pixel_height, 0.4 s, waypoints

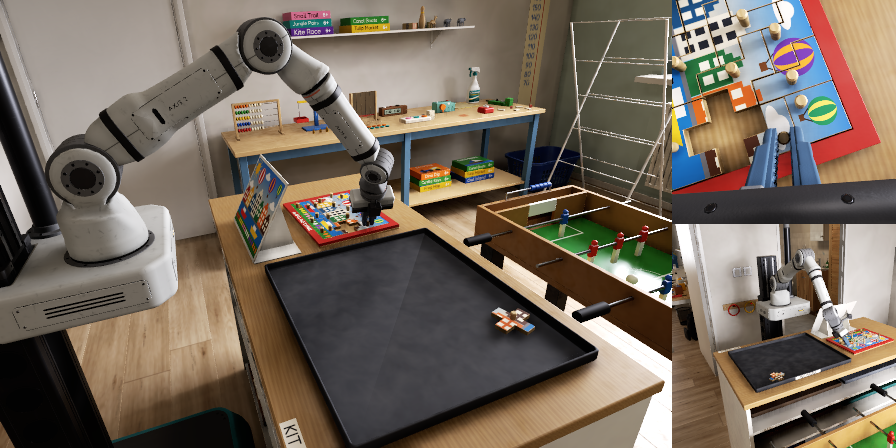R 66 499 1078, -8 87 49, 99 0 16, 10. Base. Camera 536, -2 42 91, 100 5 0

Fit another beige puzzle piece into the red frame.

R367220037500501501511
